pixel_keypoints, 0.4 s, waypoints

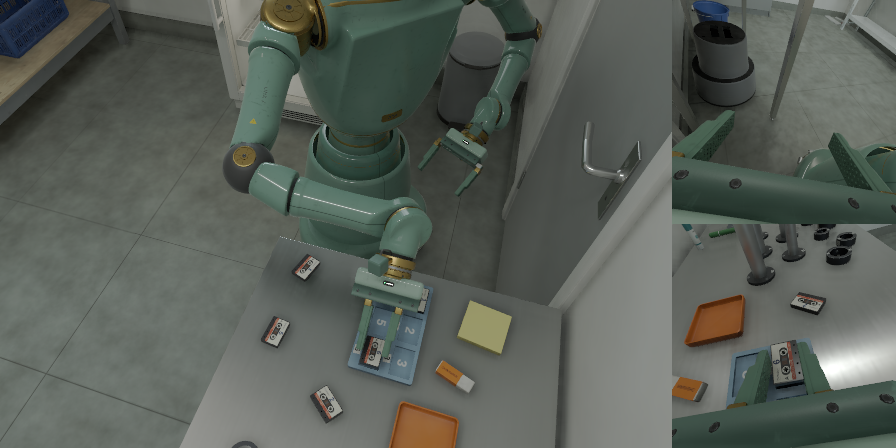R 63 202 820, -25 97 -5, -95 -24 19, 32. L 268 -117 1267, -62 78 6, -70 -59 40, 110. Camera 1610, -1 -60 -80

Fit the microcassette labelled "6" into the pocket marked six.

R553578508550687509523676507 L632376500583410500623452500
